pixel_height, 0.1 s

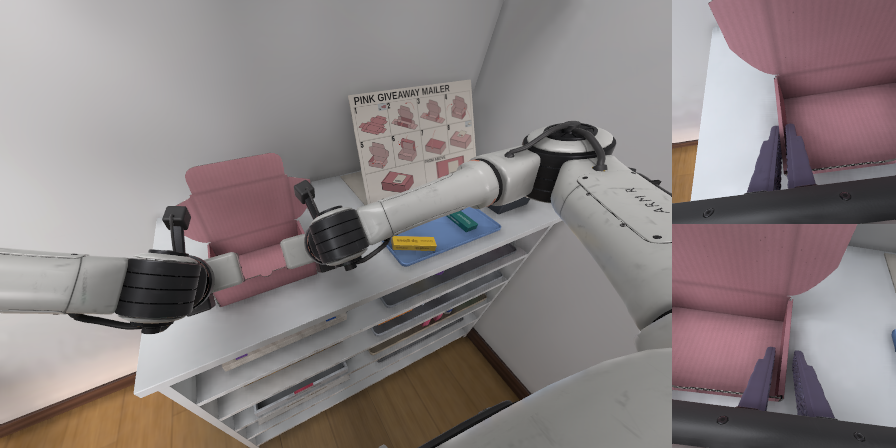R -60 417 375, -25 76 60, 92 0 39, 24. L -241 410 296, -26 76 59, 92 0 40, 7. Base. Head -22 42. Camera 449, 0 67 74, 100 0 0

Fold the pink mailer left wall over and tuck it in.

R308249032 L214277038500500500501 B500500500
